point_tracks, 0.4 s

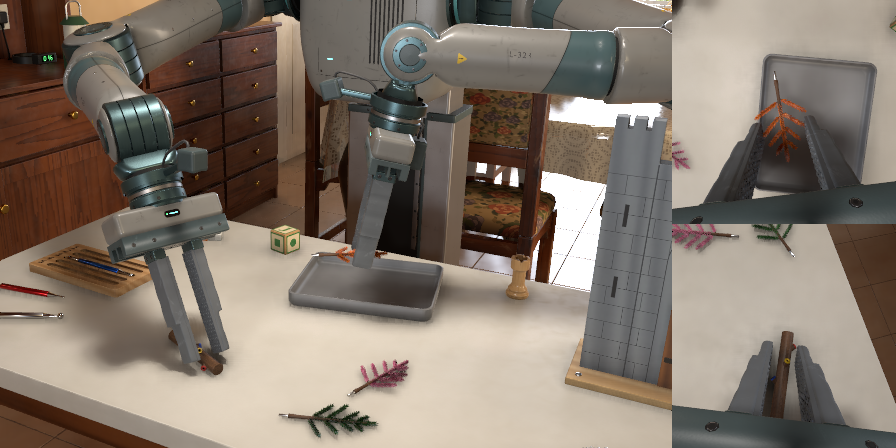R -148 137 840, 31 95 -5, -76 21 -62, 26. L 35 34 973, -21 92 33, 0 -33 94, 46. Camera 443, 2 -94 -35
0: (171.0, 243.8, 0.846)
1: (220.5, 339.2, 0.854)
2: (184.8, 352.1, 0.826)
10: (383.2, 161.4, 0.934)
11: (360.9, 240.0, 1.004)
12: (362.6, 258.6, 0.942)

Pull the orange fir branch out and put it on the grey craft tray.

0: (155.5, 192.3, 0.847)
1: (205.0, 288.1, 0.856)
2: (168.9, 299.3, 0.827)
10: (394.2, 177.7, 0.975)
11: (374.2, 253.3, 1.042)
12: (376.4, 269.2, 0.990)
